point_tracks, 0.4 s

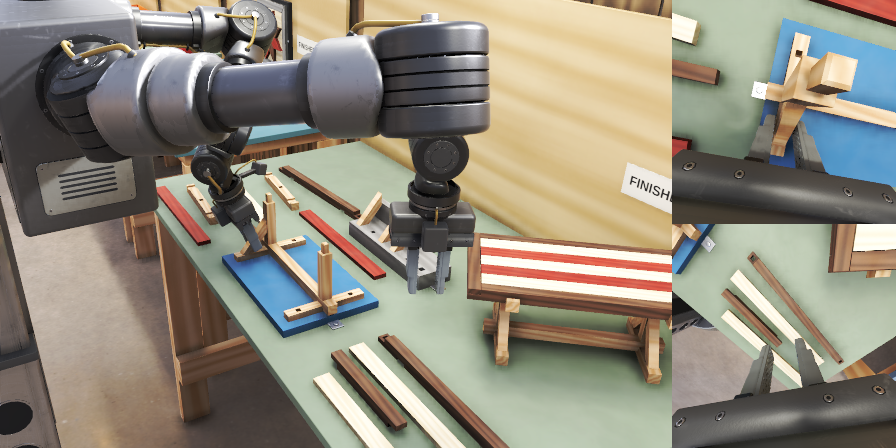R 129 85 941, -1 89 46, 100 1 1, 28. L -174 36 1374, 29 76 59, 50 40 -77, 24. Base. Camera 714, 1 -89 -46
0: (431.4, 207.4, 0.885)
1: (408.1, 282.6, 0.941)
2: (441.7, 282.8, 0.941)
10: (229.6, 195.6, 1.303)
11: (255.9, 244.9, 1.357)
12: (247.5, 236.1, 1.390)
base: (0.000, 0.000, 0.000)

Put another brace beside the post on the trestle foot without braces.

0: (426.3, 203.2, 0.914)
1: (403.9, 275.5, 0.973)
2: (439.9, 276.6, 0.969)
10: (228.6, 182.3, 1.290)
11: (255.2, 232.7, 1.344)
12: (246.7, 224.0, 1.377)
